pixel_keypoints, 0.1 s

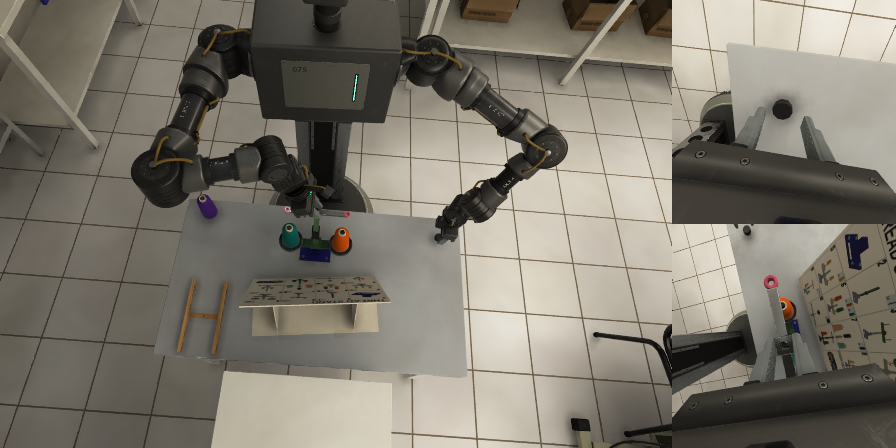R -53 -38 1151, 33 40 86, -7 91 -40, 23. L 380 37 1462, -5 40 92, -18 90 -40, 50. Base. Camera 1388, 5 -40 -92

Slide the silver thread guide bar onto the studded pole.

R463450502481471500480488503 L614495504 B500500500
